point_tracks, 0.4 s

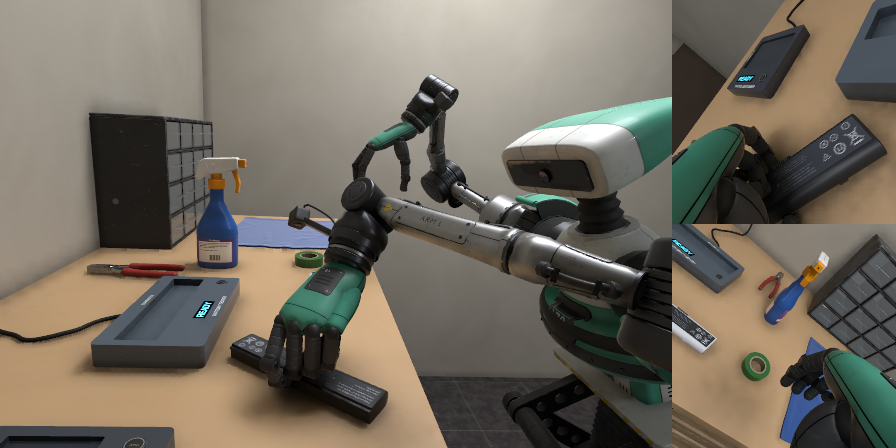R 100 -85 848, -5 97 22, -100 -4 -6, 74, tips 15 2 125, 21 91 125, 4 92 125, -12 92 122, -27 94 108. L -40 179 461, -7 98 17, 55 -10 83, 28, tips 16 -17 107, 16 -76 108, 6 -44 74, -10 -40 66, -22 -39 60. Camera 278, 5 -97 -22
0: (386.2, 125.7, 0.822)
1: (403.6, 184.4, 0.851)
2: (359.8, 182.4, 0.846)
3: (0.015, 0.002, 0.125)
4: (0.021, 0.091, 0.125)
5: (0.004, 0.092, 0.125)
6: (-0.012, 0.092, 0.122)
7: (-0.027, 0.094, 0.108)
10: (307.3, 278.1, 0.440)
11: (313.2, 368.7, 0.481)
12: (287.6, 386.4, 0.441)
13: (0.016, -0.017, 0.107)
14: (0.016, -0.076, 0.108)
15: (0.006, -0.044, 0.074)
16: (-0.010, -0.040, 0.066)
17: (-0.022, -0.039, 0.060)

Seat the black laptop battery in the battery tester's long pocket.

6: (-0.013, 0.092, 0.122)
10: (307.3, 277.9, 0.440)
11: (308.4, 371.8, 0.473)
12: (293.0, 382.3, 0.449)
13: (0.016, -0.027, 0.105)
14: (0.018, -0.065, 0.104)
15: (0.006, -0.044, 0.072)
16: (-0.010, -0.040, 0.063)
17: (-0.021, -0.039, 0.058)
